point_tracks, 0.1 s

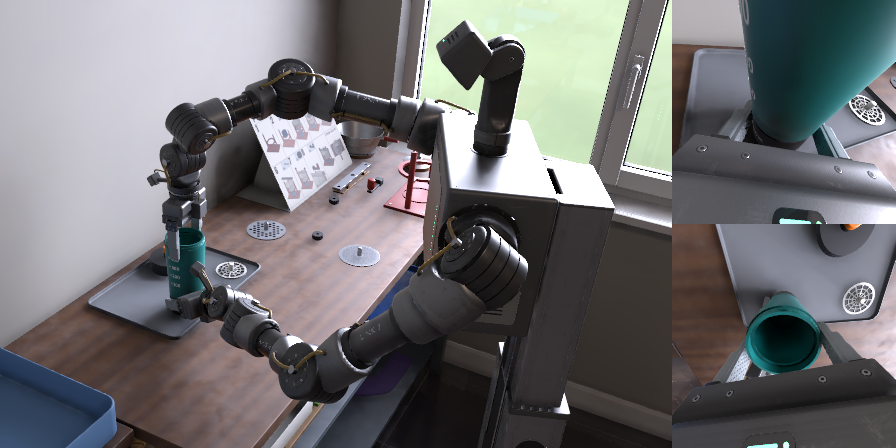R -331 44 1672, -7 88 47, 32 -43 84, 88. L -343 169 1741, -60 -1 80, 78 -25 58, 75. Base. Camera 1034, 7 -88 -48
0: (183.2, 194.0, 1.615)
1: (172.6, 254.3, 1.626)
2: (196.4, 231.9, 1.718)
10: (210.1, 301.1, 1.645)
11: (203.7, 290.1, 1.769)
12: (166.9, 302.9, 1.714)
base: (0.000, 0.000, 0.000)

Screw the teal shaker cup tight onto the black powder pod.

0: (182.8, 195.5, 1.616)
1: (163.9, 250.7, 1.643)
2: (204.0, 238.1, 1.702)
10: (209.8, 301.0, 1.646)
11: (202.1, 291.0, 1.767)
12: (168.4, 302.8, 1.717)
